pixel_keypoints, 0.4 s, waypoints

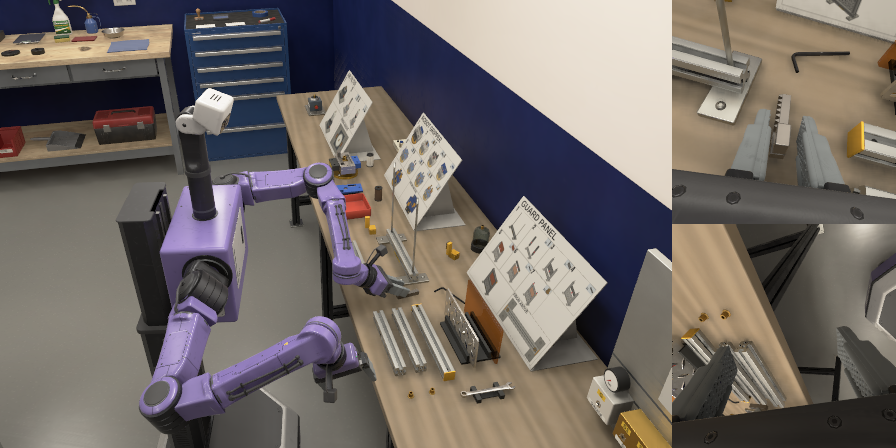R 33 357 1328, 33 59 74, -93 33 15, 94. L 195 192 1728, 79 31 52, 32 51 -79, 27. Base. Camera 1138, -2 -84 -54

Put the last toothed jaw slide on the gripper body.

R496698500537720500490742500 L534579500565598506563591494 B500500500
